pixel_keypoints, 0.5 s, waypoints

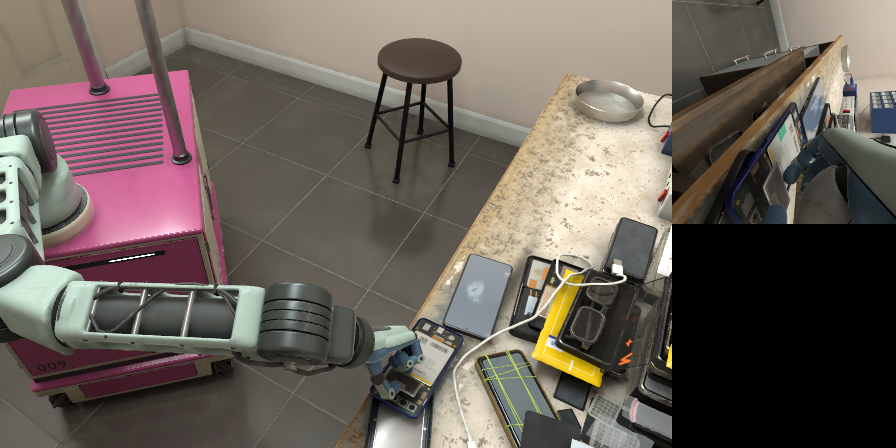R 93 215 742, 47 84 28, 55 -53 65, 12, tips 14 22 90, 14 57 91, 5 37 57, -8 35 50, -18 34 46. Camera 698, 0 -72 -69

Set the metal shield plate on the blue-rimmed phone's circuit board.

R528631504562746505573725501t500502499i501497499m500500499l500500500
